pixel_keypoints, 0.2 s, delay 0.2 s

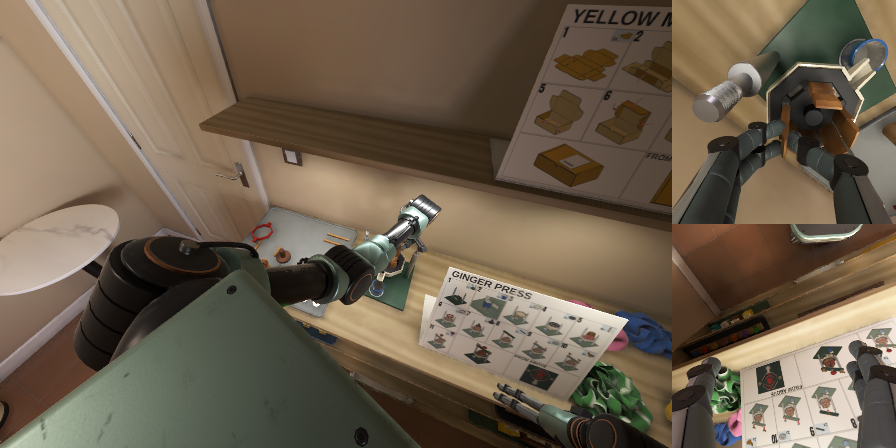R 446 435 508, 17 51 85, -75 -49 44, 126, tips 0 -75 146, 12 74 147, -12 74 147. L 237 80 850, -5 50 86, -93 29 -22, 0, tips 0 10 145, 12 -7 146, -12 -8 146. Base. Head 41 48. Camera 1705, 0 -67 -74

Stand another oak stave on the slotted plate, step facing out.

L571512508560534509562532506t500480490i500516492m500515493 B500500500 E499500
